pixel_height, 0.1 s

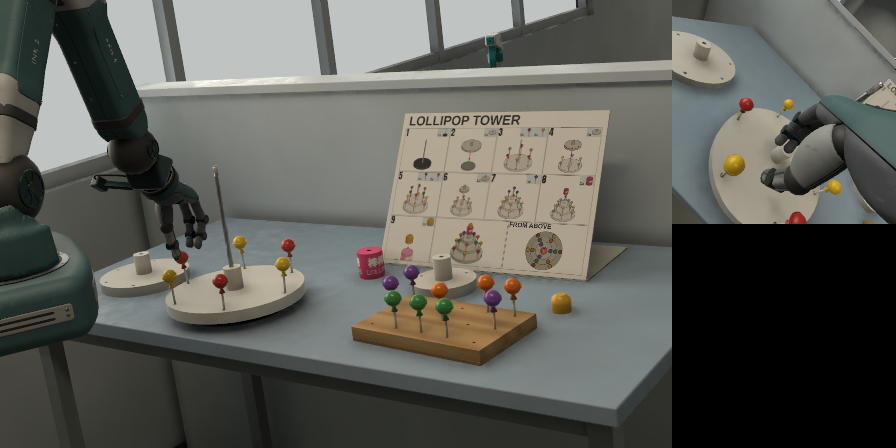R -322 456 1694, -3 100 9, 43 -7 90, 34, tips 15 22 125, 21 71 125, 4 71 125. Base. Camera 598, -3 26 97, 99 13 0

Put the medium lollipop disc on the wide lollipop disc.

R164243137510503511501t500499500m500501500 B500500500
